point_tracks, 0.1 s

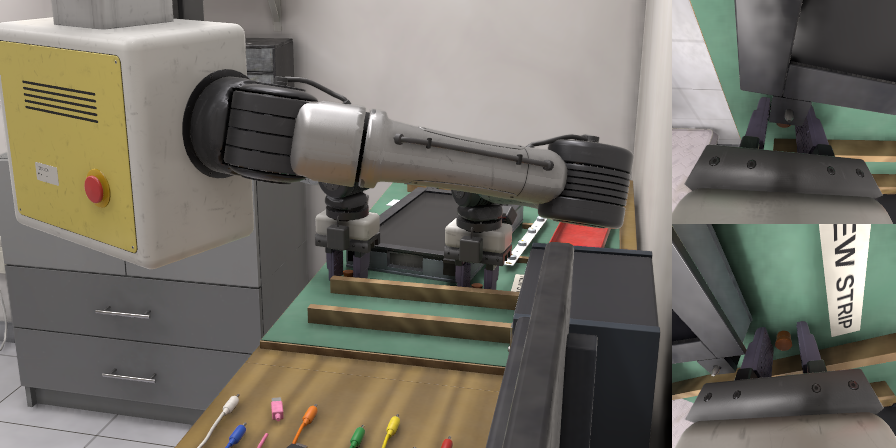R 224 100 1482, 2 95 31, 90 12 -41, 32. L 20 82 1551, 2 95 32, 91 12 -40, 34. Base. Camera 586, -2 -95 -31
0: (478.2, 213.8, 1.445)
1: (460.2, 283.4, 1.493)
2: (491.7, 288.1, 1.471)
10: (346.3, 203.3, 1.513)
11: (362.1, 274.4, 1.540)
12: (332.6, 269.9, 1.562)
base: (0.000, 0.000, 0.000)

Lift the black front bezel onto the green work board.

0: (478.2, 213.7, 1.445)
1: (459.7, 283.2, 1.493)
2: (492.4, 288.0, 1.471)
10: (346.3, 203.1, 1.513)
11: (362.1, 274.2, 1.540)
12: (332.7, 269.7, 1.562)
